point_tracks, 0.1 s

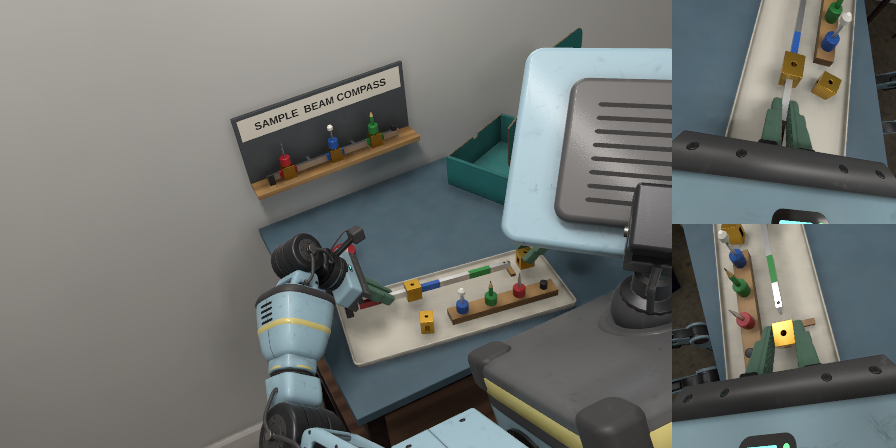R 367 53 1177, -53 73 42, -20 -59 78, 24. L 95 137 1165, 78 38 50, 22 59 -78, 7. Base. Camera 898, -17 -77 -62
0: (568.9, 204.0, 1.126)
1: (530.8, 257.8, 1.160)
2: (520.9, 243.6, 1.194)
10: (335.6, 273.8, 1.105)
11: (386.7, 299.7, 1.155)
12: (382.7, 290.0, 1.176)
base: (0.000, 0.000, 0.000)

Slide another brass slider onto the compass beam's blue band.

0: (568.0, 204.3, 1.126)
1: (527.5, 254.5, 1.168)
2: (522.7, 247.7, 1.185)
10: (335.4, 273.9, 1.104)
11: (386.1, 298.3, 1.157)
12: (383.2, 291.1, 1.172)
